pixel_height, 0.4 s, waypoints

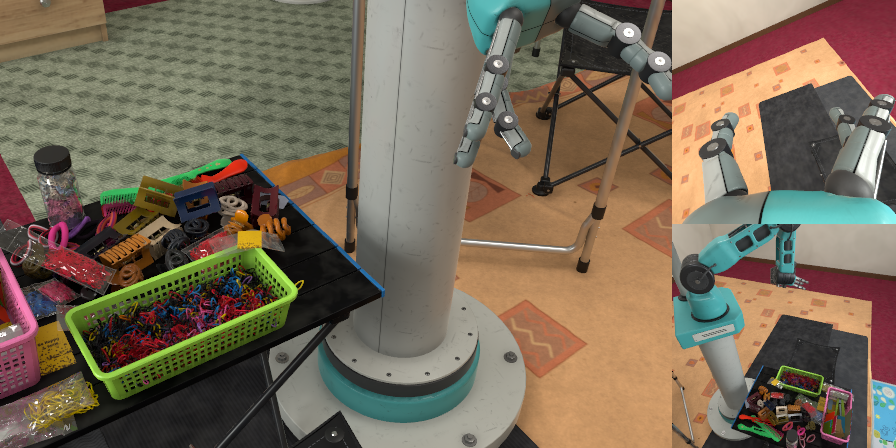R 173 249 449, 40 47 -79, -92 20 -34, 98, tips 0 -57 122, 19 85 110, 0 55 124, -19 85 110. Camera 714, 1 61 79, 100 -2 0

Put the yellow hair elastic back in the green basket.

R564175385499464549472t500512500i500501499m500483494r500501499
